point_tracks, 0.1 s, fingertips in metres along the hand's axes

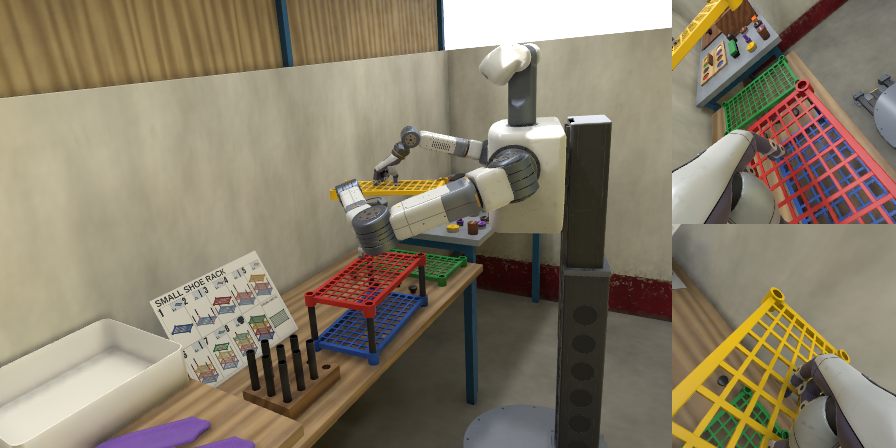R 194 -137 2035, 10 95 29, -95 0 32, 34, tips 15 11 124, 15 75 125, 6 45 63, -10 43 56, -22 42 51. L 105 89 1661, -1 99 15, -51 12 -85, 91, tips 15 6 124, 23 -98 127, 6 -102 125, -10 -40 66, -21 -39 59. Base. Camera 848, -10 -95 -30
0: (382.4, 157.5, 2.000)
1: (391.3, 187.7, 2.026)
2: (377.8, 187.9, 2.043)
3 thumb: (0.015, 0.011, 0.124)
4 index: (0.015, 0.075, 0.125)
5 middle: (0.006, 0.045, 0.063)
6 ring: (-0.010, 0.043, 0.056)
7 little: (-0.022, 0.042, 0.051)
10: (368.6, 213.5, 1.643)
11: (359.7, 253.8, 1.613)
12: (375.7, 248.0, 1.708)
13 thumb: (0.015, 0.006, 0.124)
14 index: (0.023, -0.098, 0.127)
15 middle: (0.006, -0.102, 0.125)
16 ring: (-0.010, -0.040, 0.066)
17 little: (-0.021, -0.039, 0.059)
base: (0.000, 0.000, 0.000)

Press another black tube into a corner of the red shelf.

0: (382.4, 157.3, 1.999)
1: (389.5, 187.5, 2.028)
2: (379.7, 187.7, 2.040)
3 thumb: (0.016, 0.028, 0.122)
4 index: (0.016, 0.059, 0.123)
5 middle: (0.006, 0.045, 0.062)
6 ring: (-0.010, 0.044, 0.055)
7 little: (-0.021, 0.041, 0.051)
10: (361.7, 216.8, 1.614)
11: (355.5, 257.6, 1.593)
12: (367.4, 252.0, 1.672)
13 thumb: (0.015, -0.009, 0.124)
14 index: (0.024, -0.092, 0.125)
15 middle: (0.006, -0.090, 0.125)
16 ring: (-0.010, -0.041, 0.066)
